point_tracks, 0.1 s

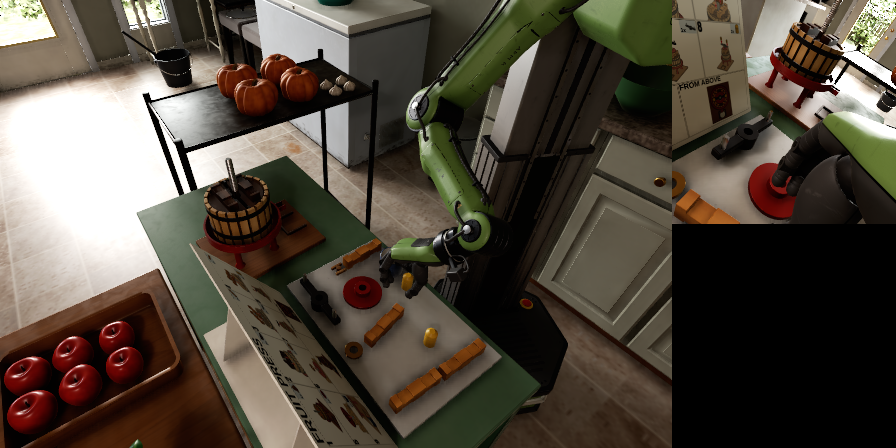R 128 126 809, -13 77 62, -79 -46 41, 33, tips 15 23 124, 24 71 126, 6 71 125, -10 40 66. Base. Camera 771, -2 -73 -68
0: (413.1, 241.2, 0.734)
1: (409.3, 292.1, 0.798)
2: (387.1, 278.3, 0.819)
3: (0.015, 0.023, 0.124)
4: (0.024, 0.071, 0.126)
5: (0.006, 0.071, 0.125)
6: (-0.010, 0.040, 0.066)
base: (0.000, 0.000, 0.000)

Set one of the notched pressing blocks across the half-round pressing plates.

0: (411.5, 249.9, 0.749)
1: (407.8, 299.2, 0.813)
2: (387.0, 284.6, 0.837)
